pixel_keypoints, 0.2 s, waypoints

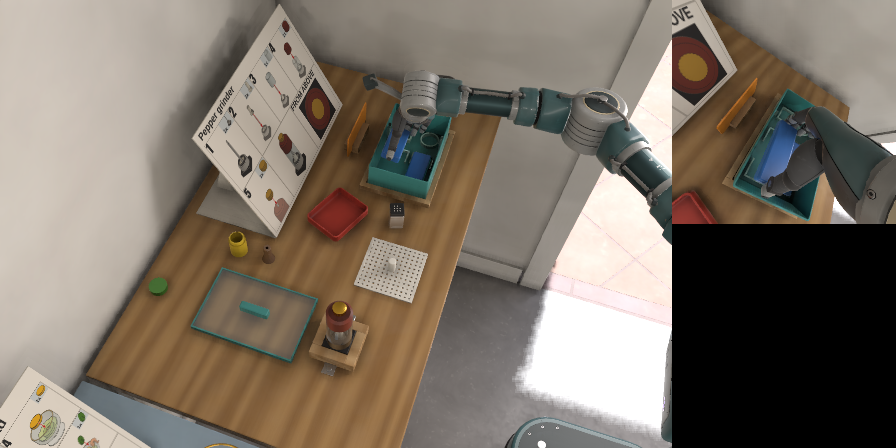R 135 -185 1479, -22 68 70, 31 -63 71, 96, tips 15 -12 123, 21 104 125, 5 103 125, -12 98 122, -28 98 106. Base. Camera 1205, 0 -57 -82

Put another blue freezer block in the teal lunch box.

R575321516553405518565366512t499521502i499475504m500484500r500500500l500500500 B500500500
